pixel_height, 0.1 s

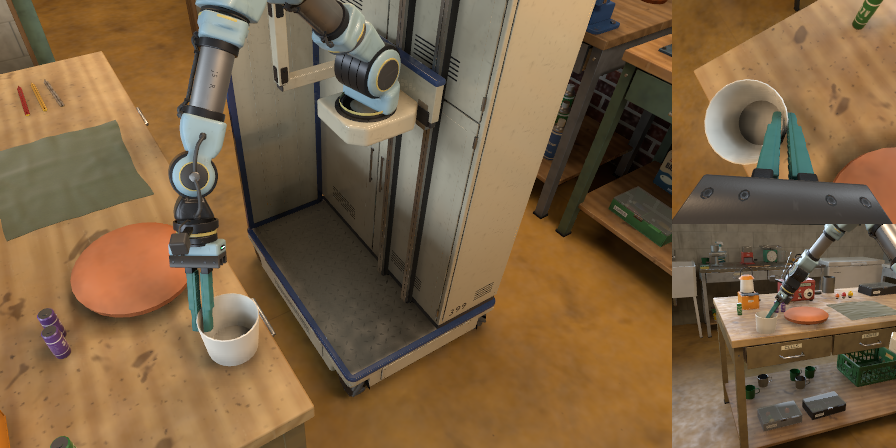R -217 716 506, 2 84 -55, -99 9 10, 7. Camera 775, 0 70 72, 100 0 0

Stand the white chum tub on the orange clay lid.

R201320063500500500498
